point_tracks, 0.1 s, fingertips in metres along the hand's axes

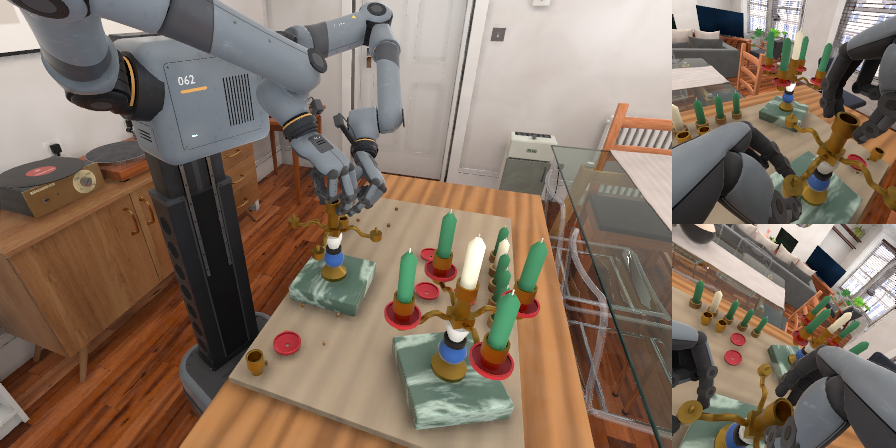R -5 -43 703, 1 85 53, 77 33 -55, 33, tips 17 22 123, 26 71 124, 6 71 124, -13 40 66. L 31 -35 810, -52 85 3, -71 -45 54, 10, tips 16 -26 123, 25 -59 125, 6 -45 64, -14 -43 56. Base. Camera 567, -1 -85 -53
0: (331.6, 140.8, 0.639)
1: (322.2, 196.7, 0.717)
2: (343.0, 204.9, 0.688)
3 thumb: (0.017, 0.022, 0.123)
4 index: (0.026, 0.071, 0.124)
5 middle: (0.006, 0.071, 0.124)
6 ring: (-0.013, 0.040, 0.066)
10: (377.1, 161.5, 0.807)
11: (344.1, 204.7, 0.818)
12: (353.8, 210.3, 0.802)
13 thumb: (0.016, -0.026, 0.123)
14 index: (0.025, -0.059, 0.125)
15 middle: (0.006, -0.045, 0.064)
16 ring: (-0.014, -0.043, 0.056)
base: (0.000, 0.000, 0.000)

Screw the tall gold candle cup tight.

0: (331.5, 141.5, 0.640)
1: (319.1, 199.3, 0.710)
2: (345.2, 202.9, 0.697)
3 thumb: (0.016, 0.022, 0.123)
4 index: (0.026, 0.072, 0.124)
6 ring: (-0.013, 0.041, 0.066)
10: (377.2, 161.5, 0.807)
11: (345.9, 205.6, 0.816)
12: (352.4, 209.4, 0.805)
13 thumb: (0.021, -0.047, 0.117)
14 index: (0.023, -0.039, 0.116)
16 ring: (-0.013, -0.042, 0.057)
